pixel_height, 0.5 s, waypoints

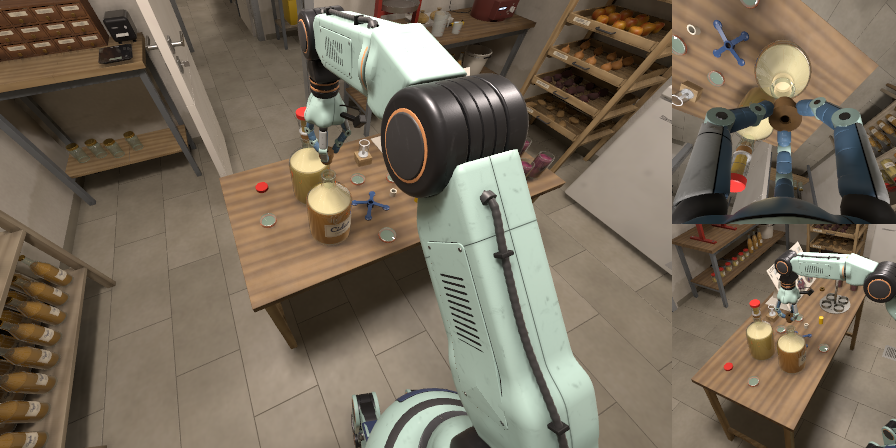R -23 428 543, 0 100 -1, -92 0 -40, 30, tips 0 -21 145, 20 12 146, -21 12 146. Base. Camera 773, 0 81 59, 100 0 0

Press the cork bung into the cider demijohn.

R327161309500500500485t500529483i464479473m536479473 B500500500
